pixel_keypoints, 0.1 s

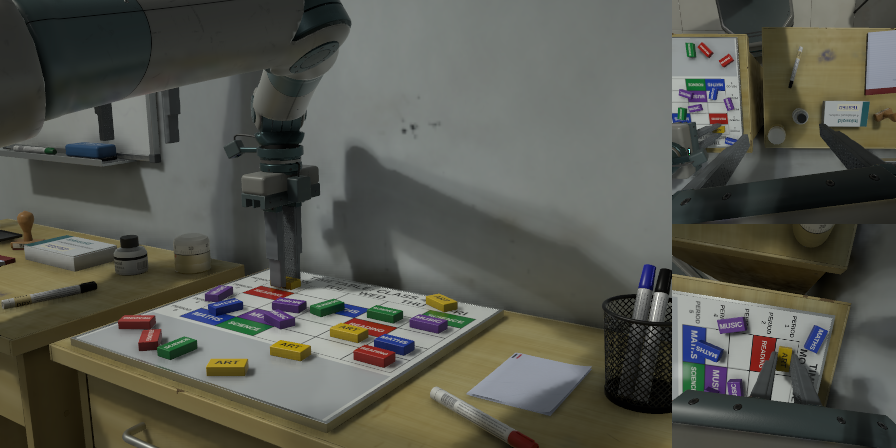R -78 81 1173, 2 98 22, 60 -19 78, 24. L -320 -145 1225, 2 98 21, -88 -8 47, 128. Base. Camera 1107, -3 -98 -22

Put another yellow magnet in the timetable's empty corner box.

R445464502437583496461570506 L297252500 B500500500
